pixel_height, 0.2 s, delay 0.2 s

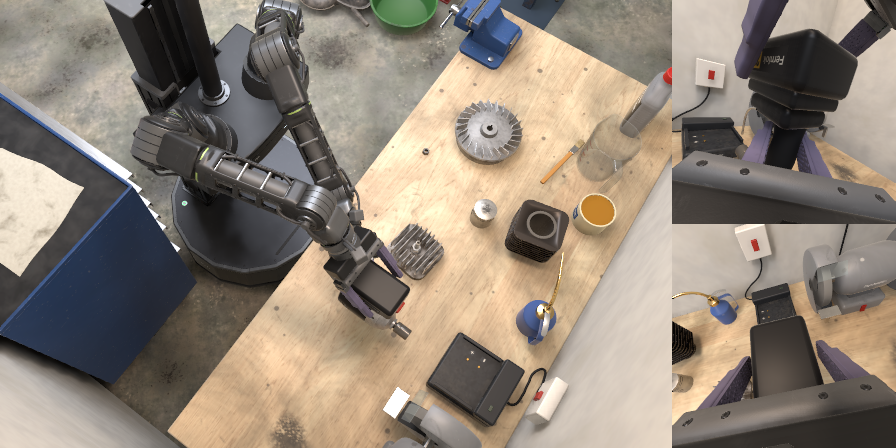R 106 1267 360, 51 77 -38, -60 1 -80, 94. L 89 1346 361, 28 1 -96, -96 0 -28, 34. Camera 1525, 1 93 37, 100 -1 0

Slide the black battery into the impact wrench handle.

R377284282500500500506 L370299184499500499466
